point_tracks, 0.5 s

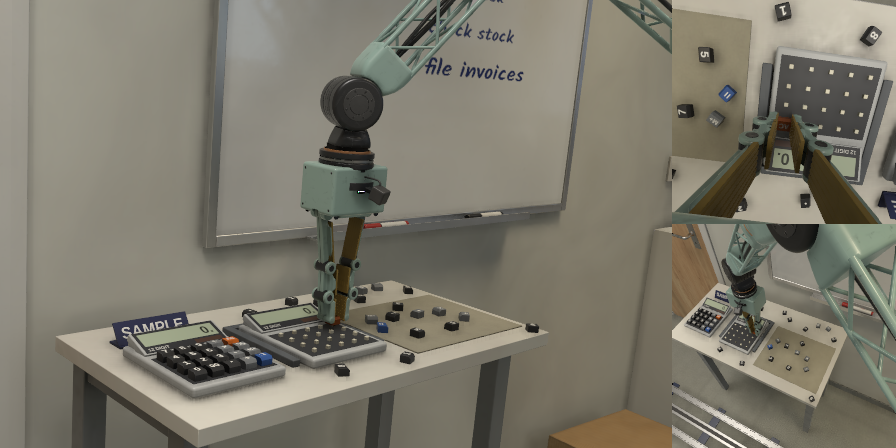R -3 138 1402, -8 98 19, -74 7 -67, 19. Base. Camera 1248, 8 -98 -19
0: (338.9, 235.3, 1.380)
1: (341.4, 303.8, 1.415)
2: (324.4, 306.9, 1.389)
base: (0.000, 0.000, 0.000)

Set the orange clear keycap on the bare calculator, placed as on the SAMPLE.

0: (338.9, 238.3, 1.381)
1: (343.5, 306.3, 1.420)
2: (322.0, 310.2, 1.387)
